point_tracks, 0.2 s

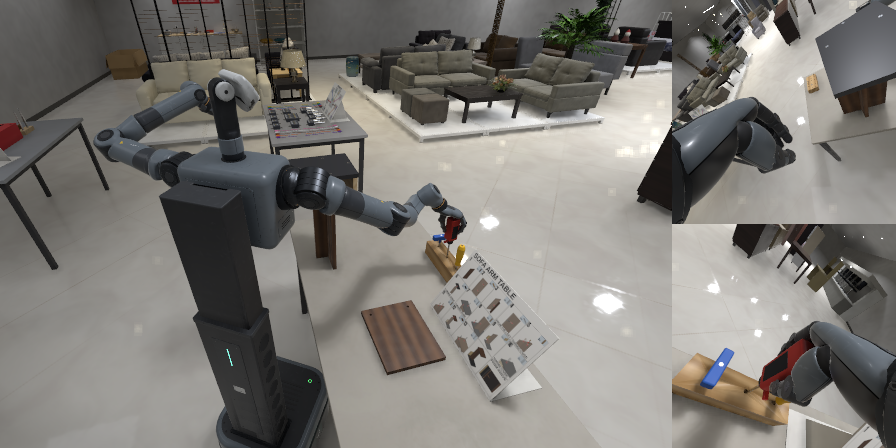R 497 20 1488, 11 84 52, 99 -14 1, 38, tips 17 21 123, 26 73 124, 6 78 125, -14 68 121. L -458 -377 1470, 2 84 55, -81 33 -48, 11, tips 17 -33 124, 25 -60 125, 6 -60 125, -14 -60 121. Base. Camera 1799, -1 -83 -56
0: (451.5, 203.5, 1.425)
1: (443.2, 228.6, 1.488)
2: (456.3, 226.8, 1.488)
3: (0.017, 0.021, 0.123)
4: (0.026, 0.073, 0.124)
5: (0.006, 0.078, 0.125)
6: (-0.014, 0.068, 0.121)
10: (222.3, 106.2, 1.404)
11: (224.4, 135.6, 1.463)
12: (231.3, 134.1, 1.477)
13: (0.017, -0.033, 0.124)
14: (0.025, -0.060, 0.125)
15: (0.006, -0.060, 0.125)
16: (-0.014, -0.060, 0.121)
base: (0.000, 0.000, 0.000)

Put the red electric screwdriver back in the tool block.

0: (451.5, 203.5, 1.429)
1: (444.8, 228.3, 1.492)
2: (454.5, 227.0, 1.492)
3: (0.023, 0.068, 0.101)
4: (0.025, 0.049, 0.117)
5: (0.005, 0.053, 0.116)
6: (-0.015, 0.068, 0.121)
10: (222.4, 106.2, 1.404)
11: (224.5, 135.7, 1.463)
12: (231.4, 134.1, 1.478)
14: (0.024, -0.060, 0.125)
16: (-0.014, -0.061, 0.121)
